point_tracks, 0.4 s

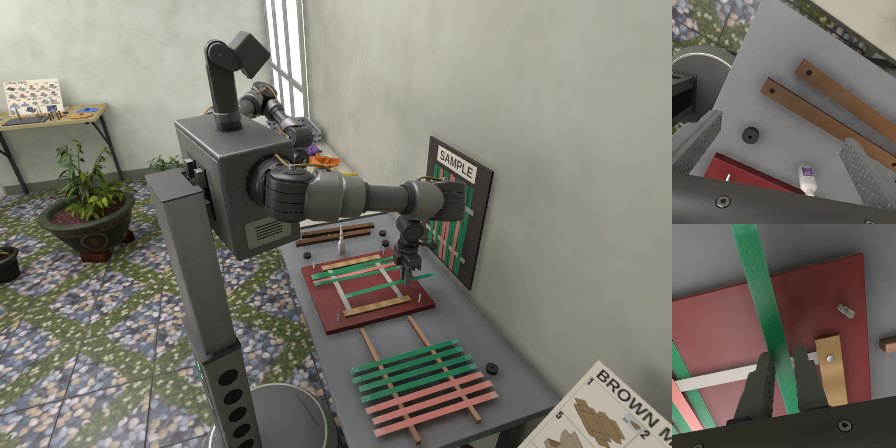R 237 188 1317, 3 86 51, 30 48 -83, 18. L -142 -70 1564, 3 86 51, 82 -31 48, 110. Base. Camera 908, -3 -86 -51
0: (406.8, 249.2, 1.256)
1: (401.9, 275.0, 1.333)
2: (407.0, 281.7, 1.301)
10: (297.6, 178.5, 1.503)
11: (313.5, 201.2, 1.595)
12: (285.6, 210.4, 1.533)
base: (0.000, 0.000, 0.000)

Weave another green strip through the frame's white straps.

0: (401.5, 237.7, 1.345)
1: (397.4, 262.5, 1.422)
2: (401.9, 268.3, 1.391)
10: (297.5, 178.5, 1.503)
11: (313.5, 201.2, 1.595)
12: (285.6, 210.5, 1.533)
